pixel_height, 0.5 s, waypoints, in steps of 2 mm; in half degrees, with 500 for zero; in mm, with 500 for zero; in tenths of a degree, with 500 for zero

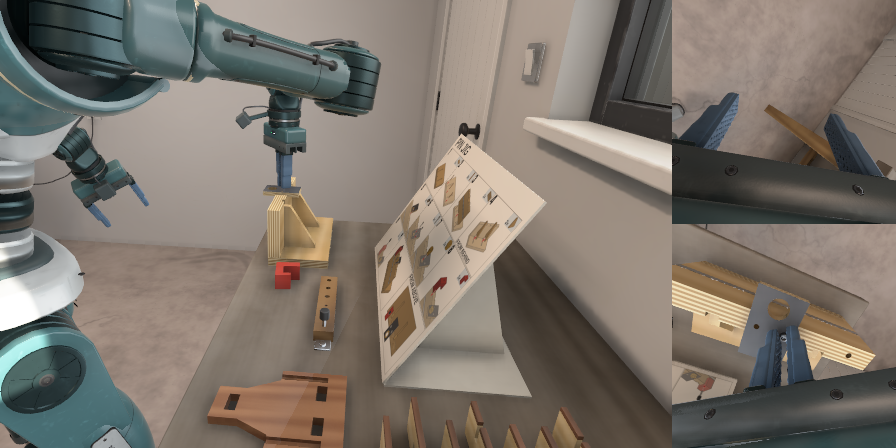R -100 263 896, 0 100 0, -54 1 84, 8. L -495 379 974, 24 87 44, 80 -43 42, 88. Base. Camera 1240, 2 37 93, 100 -5 0

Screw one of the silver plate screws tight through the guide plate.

R283181488500624499492 L124210431
